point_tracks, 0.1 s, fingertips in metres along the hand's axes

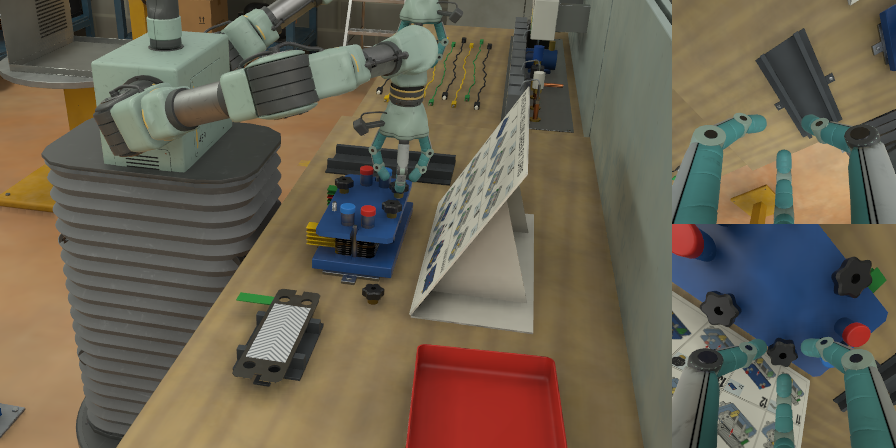R 117 -86 1425, -3 87 50, 5 -50 87, 43, tips 0 -30 146, 25 15 147, -26 15 146. L 180 -354 1687, -1 89 46, -22 44 -87, 44, tips 0 30 147, 26 -15 146, -26 -15 146. Base. Camera 692, 1 -89 -46
0: (403.8, 115.6, 1.365)
1: (399.0, 184.2, 1.398)
2: (398.3, 168.9, 1.452)
3 thumb: (0.000, -0.030, 0.146)
4 index: (0.025, 0.015, 0.147)
5 middle: (-0.026, 0.015, 0.146)
10: (420.9, 5.2, 1.632)
11: (415.4, 65.0, 1.660)
12: (419.2, 57.4, 1.715)
13 thumb: (0.000, 0.030, 0.147)
14 index: (0.026, -0.015, 0.146)
15 middle: (-0.026, -0.015, 0.146)
base: (0.000, 0.000, 0.000)

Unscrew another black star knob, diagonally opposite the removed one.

0: (403.6, 118.2, 1.367)
1: (388.4, 184.5, 1.405)
2: (408.5, 173.3, 1.448)
3 thumb: (0.000, -0.029, 0.147)
4 index: (0.025, 0.014, 0.146)
10: (420.9, 5.2, 1.632)
11: (415.4, 65.0, 1.659)
12: (419.3, 57.3, 1.715)
14 index: (0.026, -0.015, 0.147)
15 middle: (-0.025, -0.015, 0.147)
